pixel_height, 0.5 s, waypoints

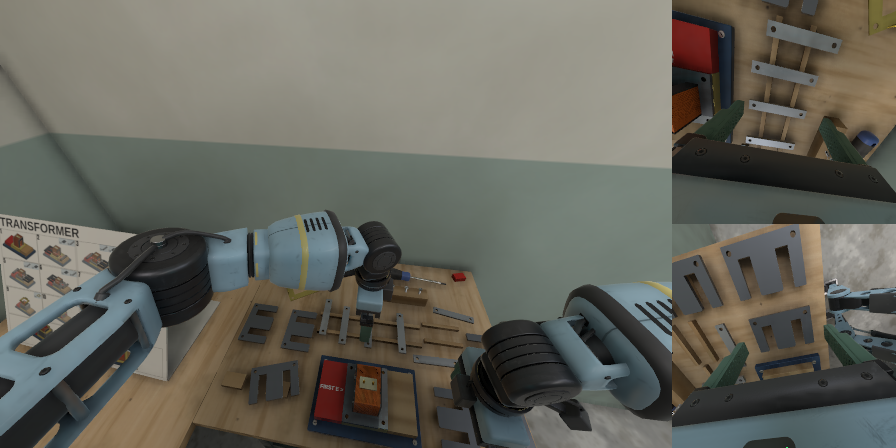R 220 504 121, 1 100 0, -16 1 -99, 106. L 70 502 309, 0 100 0, 16 0 99, 106. Head 0 38. Camera 564, 0 62 79, 100 0 0

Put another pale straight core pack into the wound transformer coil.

R458418023499500500500 L366324022500499500500
